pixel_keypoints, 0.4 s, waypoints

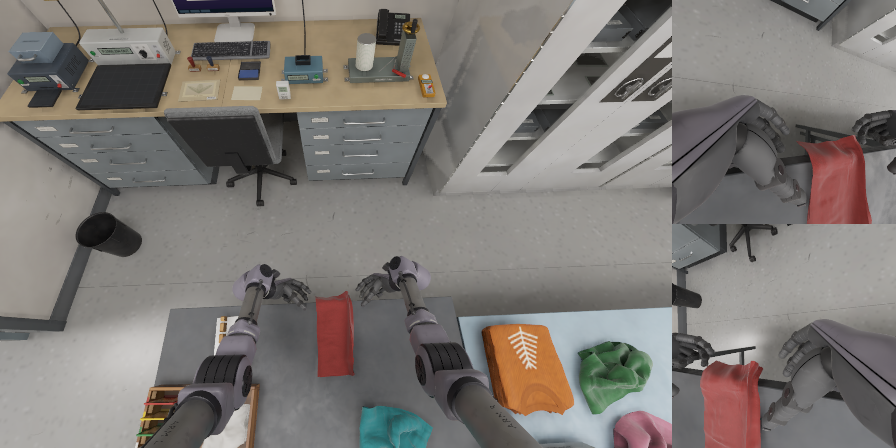R 91 254 936, -74 65 14, -2 -24 97, 63, tips 10 -9 123, 24 80 125, 5 57 125, -11 41 66, -27 38 59. L -108 264 934, 81 56 16, 2 24 -97, 63, tips 10 9 123, 23 -80 125, 5 -57 125, -11 -40 66, -27 -37 59. Base. Camera 1753, 0 -41 -91

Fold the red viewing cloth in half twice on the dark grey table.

R547576513524616513522598512t501500500i500500500m500501500r500500500l500500500 L444585515470621509472601519t499501500i500500500m500500500r500499499l500500500 B500500500
